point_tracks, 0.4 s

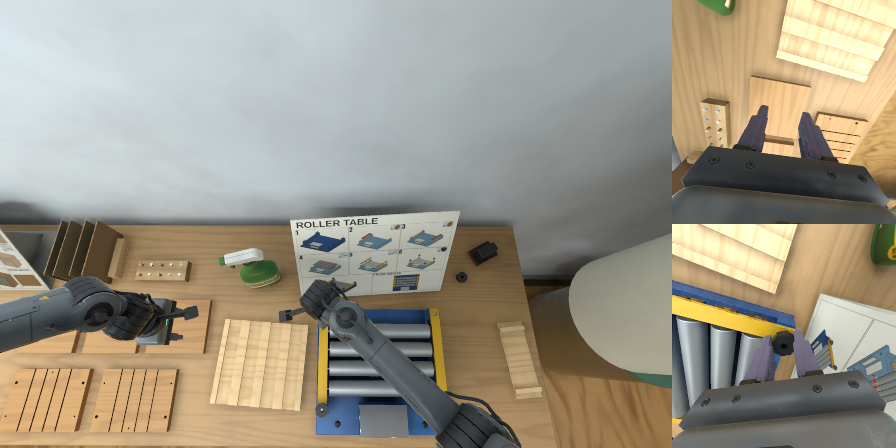R -34 237 890, 0 37 93, -45 -83 33, 29. L -390 249 809, 0 36 93, -1 93 -36, 44. Base. Head 0 69. Camera 1010, 0 -36 -93
0: (320.7, 304.7, 0.778)
1: (326.5, 318.9, 0.882)
2: (318.6, 302.4, 0.898)
10: (150.8, 320.0, 0.697)
11: (174.0, 338.0, 0.797)
12: (178.8, 311.0, 0.820)
base: (0.000, 0.000, 0.000)
head: (0.001, 1.198)

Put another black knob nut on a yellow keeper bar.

0: (320.8, 305.0, 0.782)
1: (327.6, 321.4, 0.883)
2: (317.6, 300.6, 0.904)
10: (150.8, 320.0, 0.697)
11: (174.0, 338.1, 0.797)
12: (178.8, 311.0, 0.820)
